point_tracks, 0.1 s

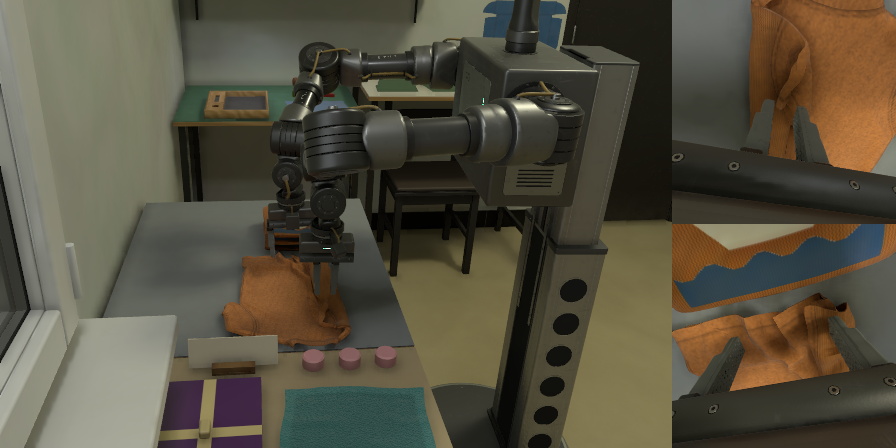R -104 64 1561, 2 90 43, 99 -6 9, 91. L -23 135 1347, -3 90 43, -100 -1 -6, 22. Base. Camera 770, 3 -90 -43
0: (290.3, 204.6, 1.509)
1: (269.9, 250.6, 1.556)
2: (315.1, 247.6, 1.566)
10: (325.8, 236.2, 1.295)
11: (314.3, 286.7, 1.345)
12: (334.2, 286.7, 1.348)
base: (0.000, 0.000, 0.000)

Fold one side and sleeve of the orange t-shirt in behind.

0: (290.3, 209.8, 1.514)
1: (269.8, 255.6, 1.561)
2: (315.2, 252.5, 1.571)
10: (326.6, 239.7, 1.299)
11: (315.1, 289.8, 1.349)
12: (334.9, 290.1, 1.351)
base: (0.000, 0.000, -0.001)
